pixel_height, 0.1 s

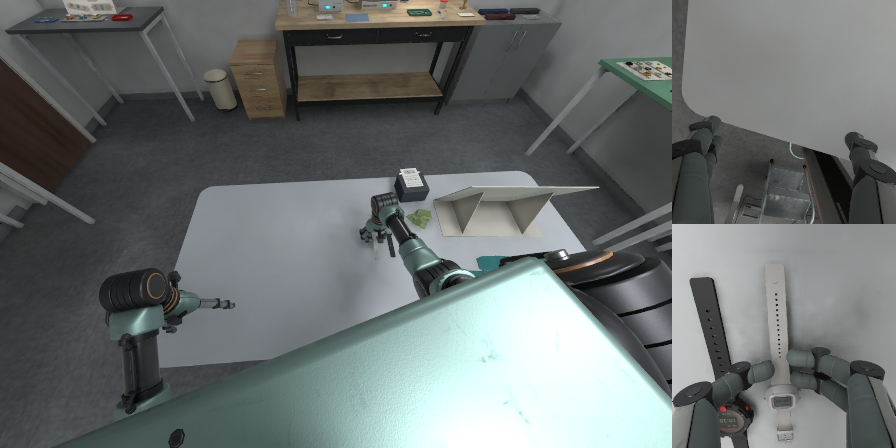R 157 815 448, 0 100 0, -100 0 -6, 12, tips 0 -18 130, 12 11 131, -12 13 130. L -362 640 118, 0 100 0, 94 0 34, 126, tips 0 75 145, 12 -74 147, -12 -74 147. Base. Head -20 57. Camera 824, 0 84 54, 100 0 0

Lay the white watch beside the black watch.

R373238008t500499500i500501500m500501500 L200314184 B500500500
